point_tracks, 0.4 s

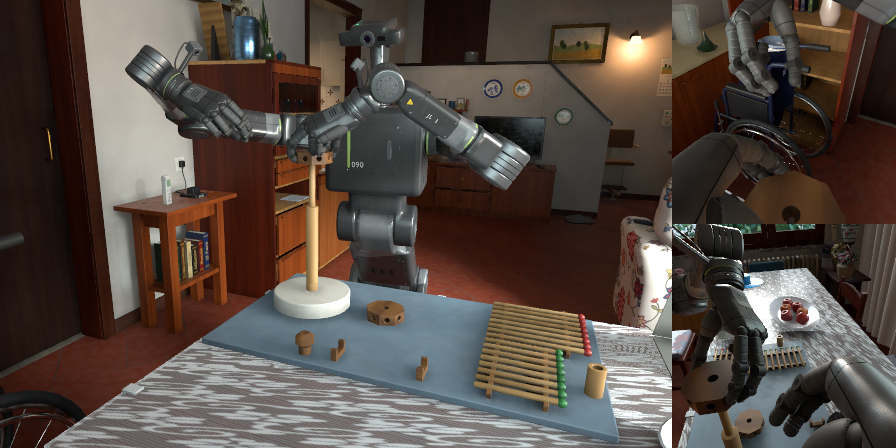R -203 -191 1016, 51 65 56, 67 11 -74, 25, tips 15 27 125, 23 67 125, 6 67 125, -10 40 66, -22 39 60. L -50 -153 1047, -24 65 72, 92 -7 38, 75, tips 15 -3 125, 23 -92 126, 6 -92 125, -10 -43 56, -22 -42 51. Base. Camera 476, 1 -97 -24
0: (201.3, 87.4, 0.949)
1: (233.9, 133.5, 1.032)
2: (245.0, 132.8, 0.999)
3: (0.015, 0.027, 0.125)
4: (0.023, 0.067, 0.125)
5: (0.006, 0.067, 0.125)
6: (-0.010, 0.040, 0.066)
7: (-0.022, 0.039, 0.060)
10: (324.7, 107.7, 0.960)
11: (332.3, 152.4, 1.065)
12: (291.6, 153.2, 1.029)
13: (0.015, -0.003, 0.125)
14: (0.023, -0.092, 0.126)
15: (0.006, -0.092, 0.125)
16: (-0.010, -0.043, 0.056)
17: (-0.022, -0.042, 0.051)
base: (0.000, 0.000, 0.000)

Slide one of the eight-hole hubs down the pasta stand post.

0: (201.2, 87.5, 0.949)
1: (233.8, 133.5, 1.032)
2: (244.7, 132.8, 1.000)
6: (-0.010, 0.040, 0.065)
7: (-0.021, 0.039, 0.059)
10: (324.1, 132.5, 0.973)
11: (328.7, 174.3, 1.074)
12: (294.7, 175.7, 1.044)
13: (0.016, -0.017, 0.125)
14: (0.024, -0.085, 0.126)
15: (0.006, -0.085, 0.124)
16: (-0.010, -0.044, 0.055)
